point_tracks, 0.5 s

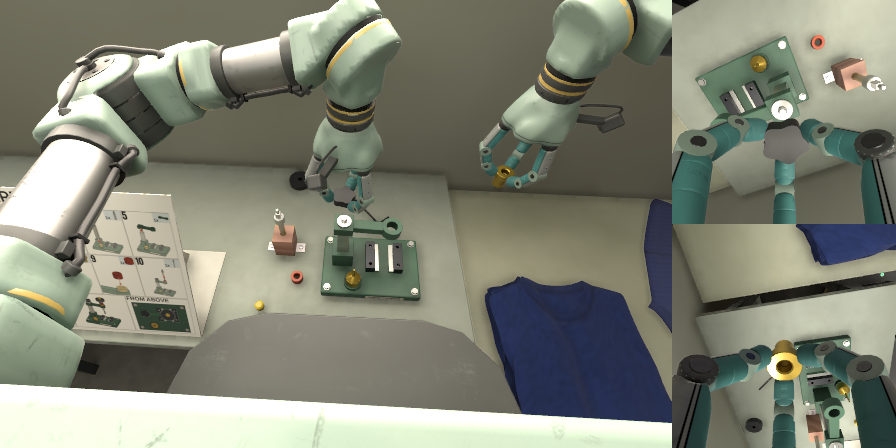R 289 -92 536, 0 55 83, -68 61 -40, 24, tips 0 -20 146, 18 10 146, -17 10 146. L 14 -49 521, -2 57 82, -100 4 -5, 31, tips 0 24 146, 21 -11 146, -20 -11 146. Base. Head 3 56. Camera 649, 0 -55 -83
0: (543.8, 109.1, 0.436)
1: (510.7, 162.3, 0.545)
2: (498.8, 176.3, 0.527)
3: (0.000, -0.020, 0.146)
4: (0.018, 0.010, 0.146)
5: (-0.017, 0.010, 0.146)
10: (347.6, 135.5, 0.422)
11: (328.4, 194.0, 0.520)
12: (359.0, 193.0, 0.522)
13: (0.000, 0.024, 0.146)
14: (0.021, -0.011, 0.146)
15: (-0.020, -0.011, 0.146)
base: (0.000, 0.000, 0.000)
head: (0.051, 0.978)

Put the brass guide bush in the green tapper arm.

0: (544.0, 108.6, 0.435)
1: (508.8, 164.3, 0.541)
2: (500.9, 173.6, 0.530)
3: (0.000, -0.008, 0.140)
4: (0.004, 0.002, 0.139)
5: (-0.002, 0.002, 0.138)
10: (349.3, 142.4, 0.435)
11: (334.8, 199.8, 0.530)
12: (355.2, 196.0, 0.536)
13: (0.000, 0.012, 0.141)
14: (0.013, -0.004, 0.142)
15: (-0.011, -0.003, 0.142)
